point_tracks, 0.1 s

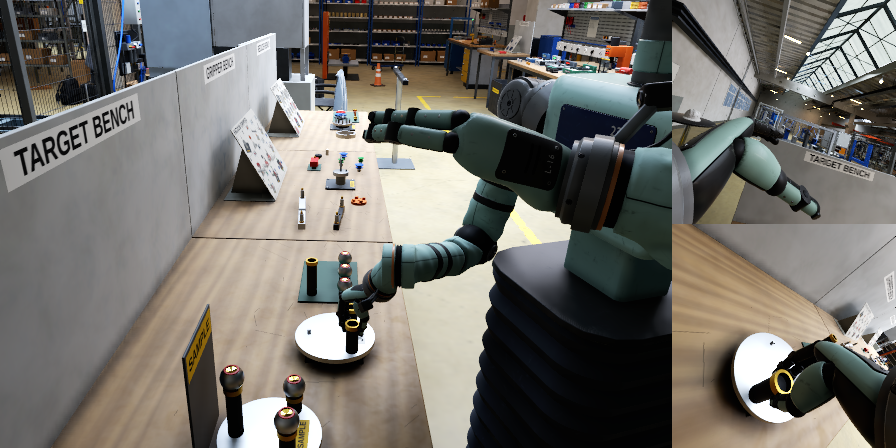R 34 208 1028, -2 92 39, -64 -31 70, 15, tips 7 24 104, 21 53 106, 5 51 104. L 75 -67 427, -47 -13 87, 85 22 49, 81, tips 13 10 103, 18 -89 104, 3 -89 105. Base. Camera 672, 2 -92 -39
0: (354.1, 274.2, 0.981)
1: (357.9, 331.5, 1.015)
2: (346.1, 323.5, 1.040)
3: (0.007, 0.024, 0.104)
4: (0.021, 0.053, 0.106)
5: (0.005, 0.051, 0.104)
10: (544.8, 141.3, 0.322)
11: (469.2, 159.1, 0.452)
12: (376.3, 122.9, 0.403)
13: (0.013, 0.010, 0.103)
14: (0.018, -0.089, 0.104)
15: (0.003, -0.089, 0.105)
base: (0.000, 0.000, 0.000)

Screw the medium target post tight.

0: (352.8, 274.2, 0.980)
1: (357.4, 331.9, 1.013)
2: (344.9, 323.5, 1.039)
3: (0.005, 0.022, 0.104)
4: (0.020, 0.053, 0.106)
5: (0.005, 0.054, 0.105)
10: (542.5, 142.6, 0.322)
11: (467.4, 160.1, 0.451)
12: (374.2, 124.1, 0.402)
base: (0.000, 0.000, 0.001)
